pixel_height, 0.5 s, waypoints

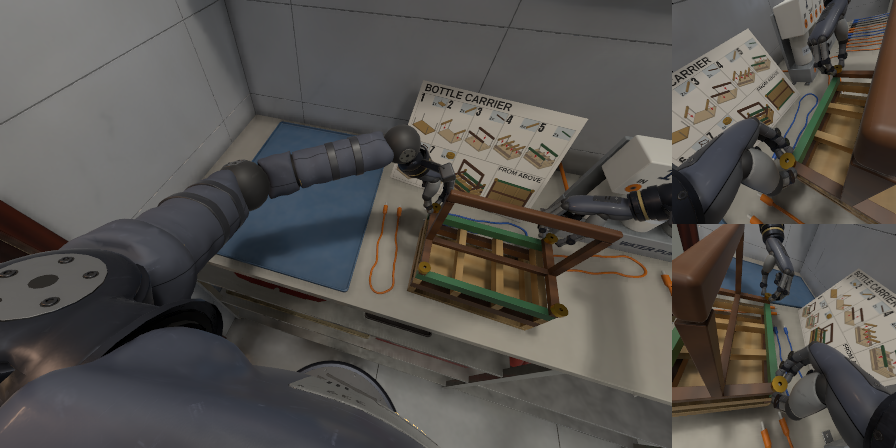R 503 508 319, -20 96 -19, -67 0 74, 20, tips 15 29 124, 24 64 125, 6 63 125, -10 40 65, -21 39 58. L 251 507 409, 14 96 -24, -86 0 -51, 19, tips 16 -29 124, 25 -62 126, 6 -63 125, -9 -40 63, -21 -39 57. Base. Head 25 55. Camera 643, 0 82 57, 100 0 0

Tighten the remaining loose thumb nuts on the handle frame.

R553237135500597500485t502510498i499495499m499496499r500500494l501501496 L436205135500584500485t500489497i498508497m500504499r500500495l500500496 B500500500 E501499
